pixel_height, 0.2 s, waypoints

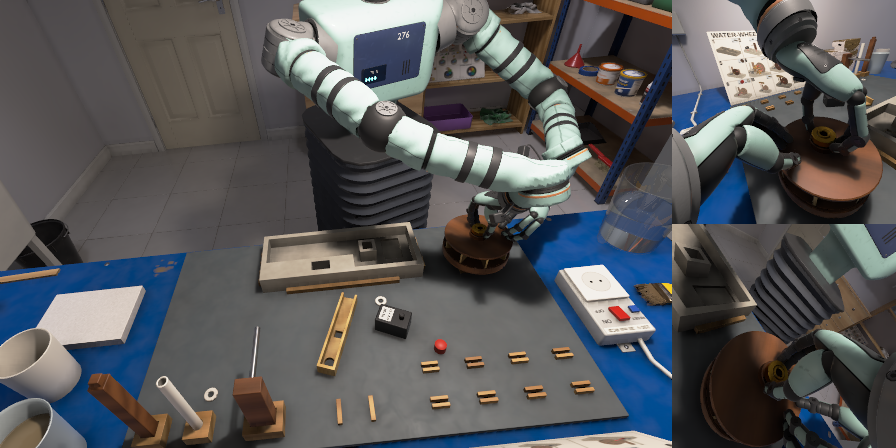R 275 549 591, 0 100 0, -33 0 94, 30, tips 13 18 105, 17 61 106, 3 60 105. L 329 554 588, -67 74 -1, 6 7 100, 16, tips 13 -25 105, 18 -54 106, 3 -54 105. Base. Camera 650, -5 66 75, 100 7 0

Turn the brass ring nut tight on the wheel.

R479227100500508500484t501506498i500493499m500497500 L504229092501500500501t500500499i500500499m499497502 B500500500
